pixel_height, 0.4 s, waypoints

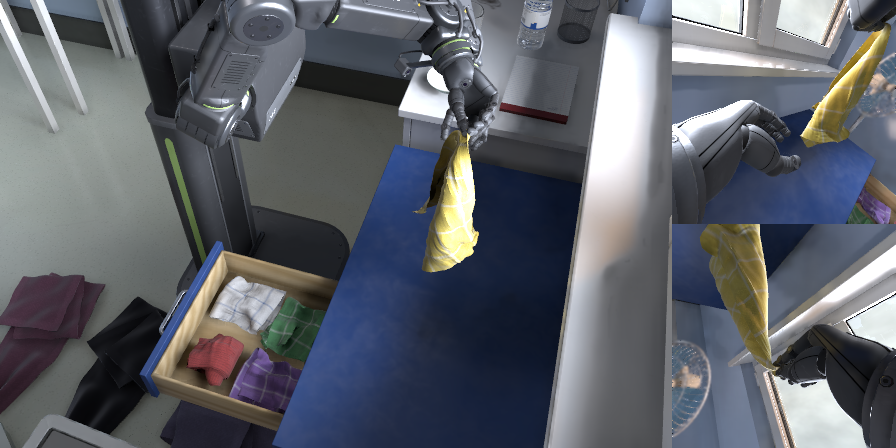R 174 679 738, -18 2 -98, 75 65 -13, 0, tips 11 40 104, 19 43 106, 2 39 106, -10 38 102, -24 39 92. L 198 853 908, -52 56 -65, -78 0 62, 29, tips 13 -18 104, 18 -60 105, 3 -61 105, -10 -60 102, -23 -62 92. Base. Camera 1217, -2 77 64, 100 3 0

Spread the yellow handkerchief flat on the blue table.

R467132538496496514501t504518491i497486494m502494496r500500500l500501500 L454139364500500500499t500500500i500500500m500500500r500500500l500500500 B500500500
